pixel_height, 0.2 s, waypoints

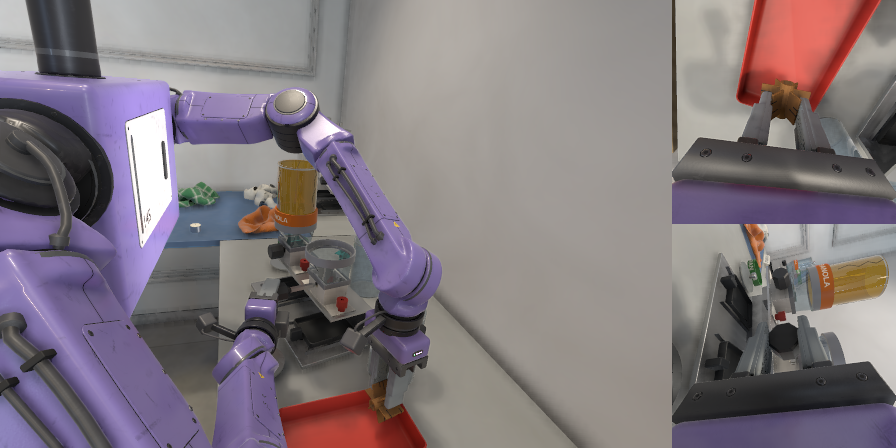R -97 398 622, 1 0 100, 0 -100 0, 33. L 114 436 432, 0 100 0, -49 0 87, 30. Base. Camera 538, 3 36 93, 100 -8 0

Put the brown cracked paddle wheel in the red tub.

R271292140500500500467 L389389097498500499470 B500500500
